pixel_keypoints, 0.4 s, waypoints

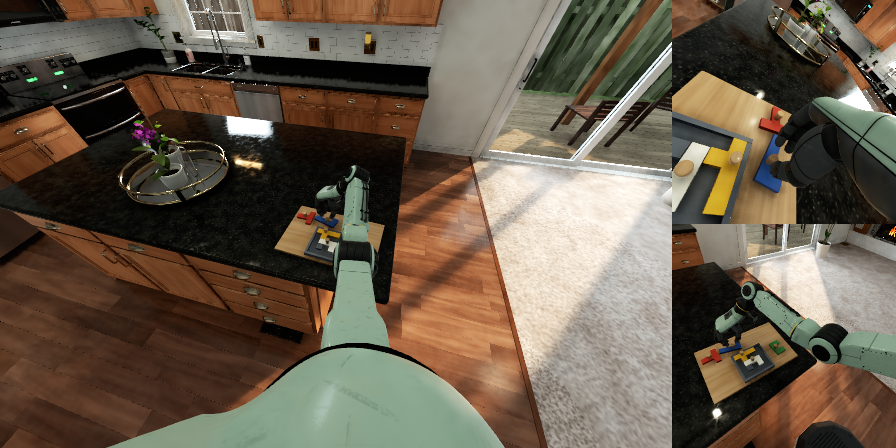R -39 -45 992, -1 68 73, -83 -41 37, 25, tips 19 34 149, 31 78 150, 8 78 150, -13 48 80. Base. Camera 779, 0 -67 -74

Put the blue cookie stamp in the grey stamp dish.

R490456510494488512487484507t500501500i500500500m500499500r500500500 B500500500
